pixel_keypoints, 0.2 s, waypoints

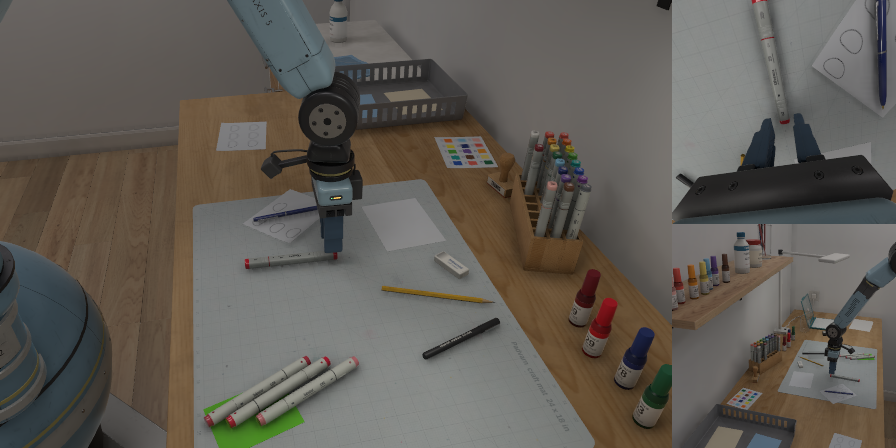R -7 22 901, 0 81 59, -16 -58 80, 28. Camera 589, 0 -81 -58

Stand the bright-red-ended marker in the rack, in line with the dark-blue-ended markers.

R494429504
